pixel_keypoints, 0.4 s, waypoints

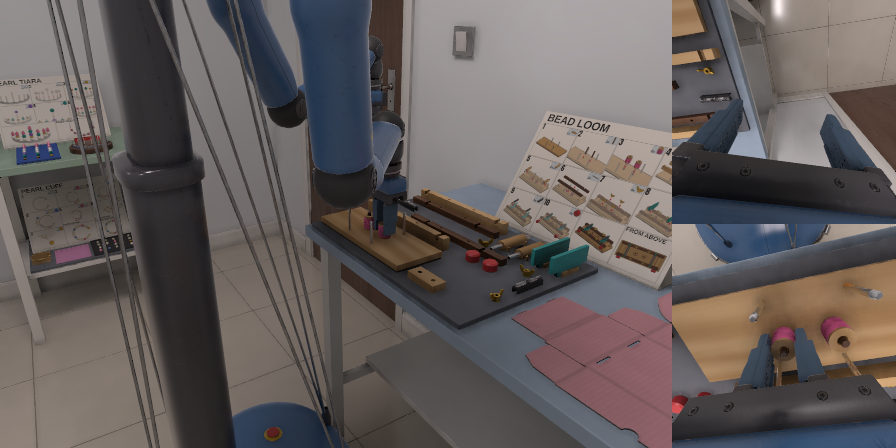R 110 6 1161, 2 92 39, -50 -33 80, 28. L 95 -255 1443, 3 92 39, -20 -38 90, 94. Base. Camera 515, -2 -92 -39

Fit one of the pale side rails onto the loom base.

R549414493556497488540483498 L533296467536356461537368485 B500500500
